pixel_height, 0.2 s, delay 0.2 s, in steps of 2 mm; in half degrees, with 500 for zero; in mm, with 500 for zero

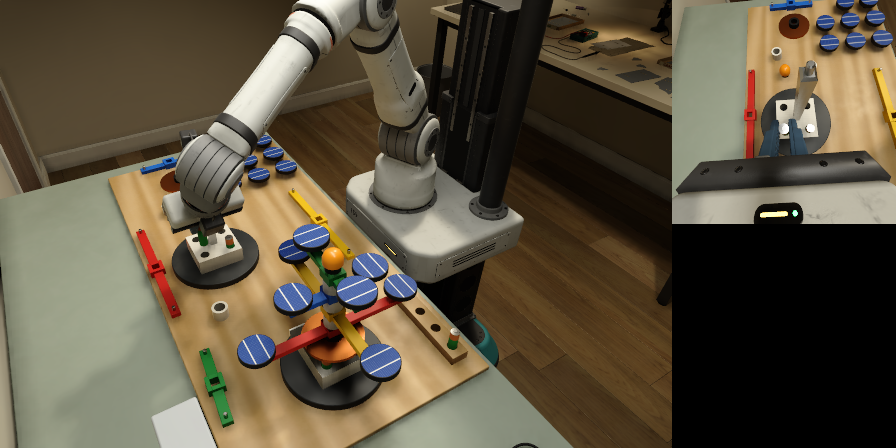R -228 537 667, -30 81 50, 86 0 51, 13. Camera 1508, 0 63 78, 100 0 0

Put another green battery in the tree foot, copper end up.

R198224483500502500487
